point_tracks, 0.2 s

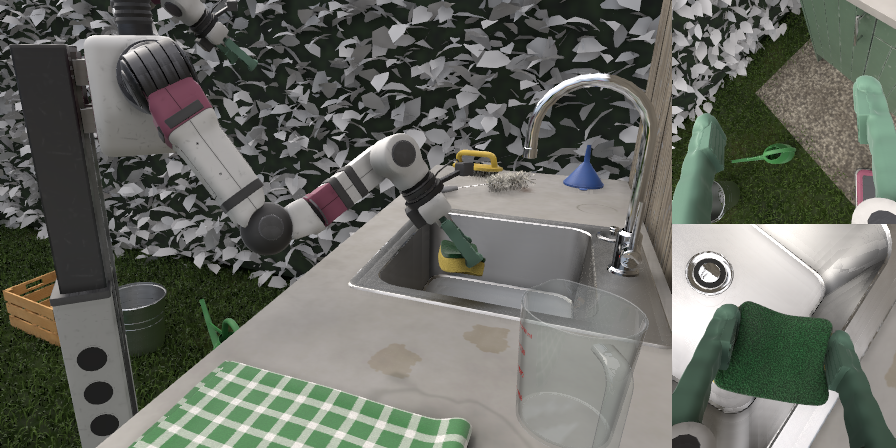R 229 43 883, 62 75 23, -2 32 -95, 67. L -245 -425 1307, 57 45 68, 57 38 -73, 100. Camera 1311, 0 -95 -33
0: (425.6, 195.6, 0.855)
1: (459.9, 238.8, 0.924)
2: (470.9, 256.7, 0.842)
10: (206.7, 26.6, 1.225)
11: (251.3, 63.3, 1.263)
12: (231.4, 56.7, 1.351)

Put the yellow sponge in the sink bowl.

0: (427.3, 192.4, 0.879)
1: (451.3, 238.0, 0.956)
2: (464.3, 255.3, 0.875)
10: (206.7, 26.6, 1.225)
11: (251.3, 63.3, 1.263)
12: (231.3, 56.7, 1.351)
